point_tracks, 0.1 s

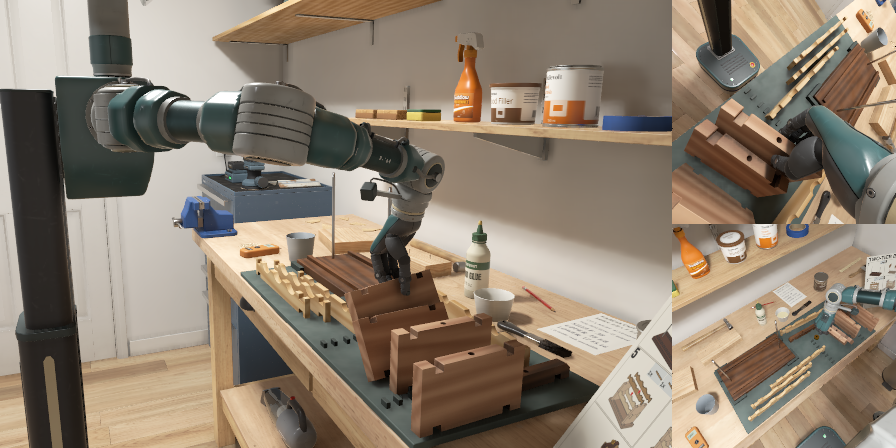R 112 118 1009, 22 97 -10, -55 20 81, 16, tips 16 27 125, 24 59 126, 4 58 125, -13 57 122, -26 57 109. Base. Camera 448, 1 -98 -21
0: (381.9, 223.6, 1.021)
1: (403.3, 286.9, 0.995)
2: (390.6, 289.1, 1.024)
3: (0.016, 0.027, 0.125)
4: (0.024, 0.059, 0.126)
5: (0.004, 0.058, 0.125)
6: (-0.013, 0.057, 0.122)
7: (-0.026, 0.057, 0.109)
base: (0.000, 0.000, 0.000)

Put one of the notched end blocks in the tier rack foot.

0: (386.5, 219.9, 1.008)
1: (403.5, 285.0, 0.993)
2: (395.8, 285.7, 1.010)
3: (0.015, 0.060, 0.112)
4: (0.020, 0.040, 0.118)
5: (0.004, 0.053, 0.123)
6: (-0.012, 0.053, 0.120)
7: (-0.027, 0.056, 0.109)
